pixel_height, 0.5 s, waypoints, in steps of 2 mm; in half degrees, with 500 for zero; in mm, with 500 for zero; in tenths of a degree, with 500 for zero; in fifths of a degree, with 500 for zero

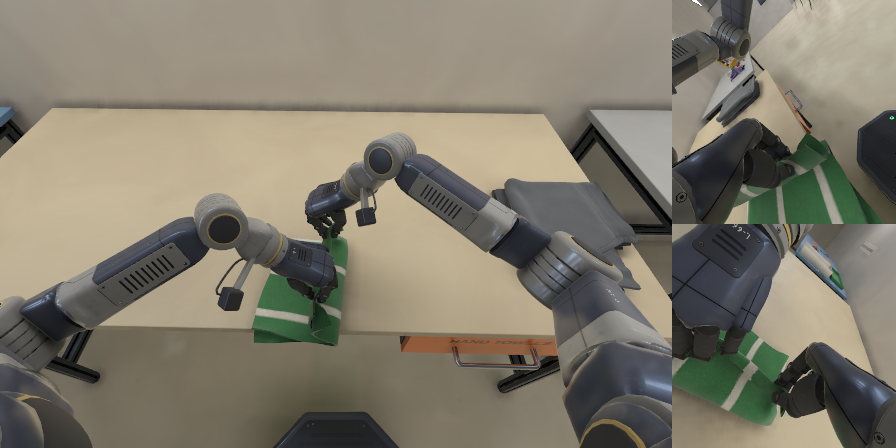R -20 536 394, 3 100 0, -99 3 16, 3, tips 15 32 125, 21 49 125, 5 50 125, -13 47 122, -27 49 109. L -35 540 251, 7 100 0, -100 7 5, 1, tips 14 -37 125, 21 -53 126, 4 -52 127, -13 -50 123, -28 -49 109. Base. Head 0 52. Camera 1437, 0 79 61, 100 0 0

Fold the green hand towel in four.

R319232447499500496497t504535484i498481491m500491495r500500500l500501500 L309295445499500496499t505465483i498520491m501512494r501503499l501499500 B500500500 E500500
